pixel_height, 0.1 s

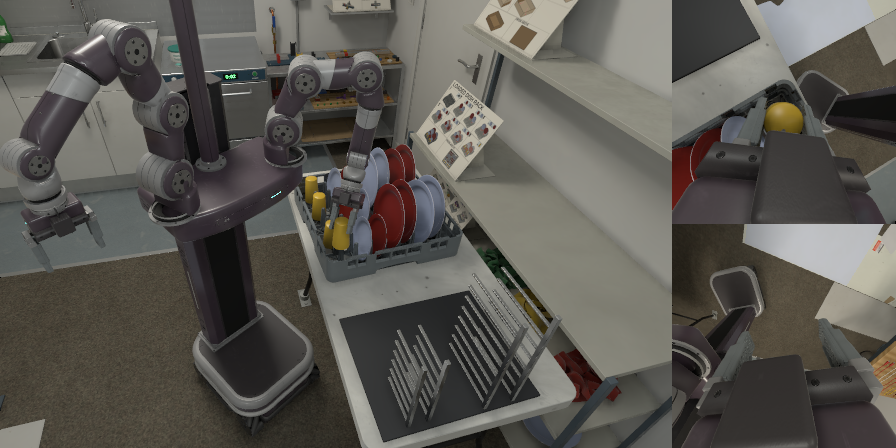R -530 638 645, 0 100 0, -70 -1 -72, 94. L 39 895 1038, -21 83 -52, -92 0 38, 48. Base. Camera 1083, 2 65 76, 100 -3 0

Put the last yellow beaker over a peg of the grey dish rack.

R073251445 L340232159500500500490 B500500500
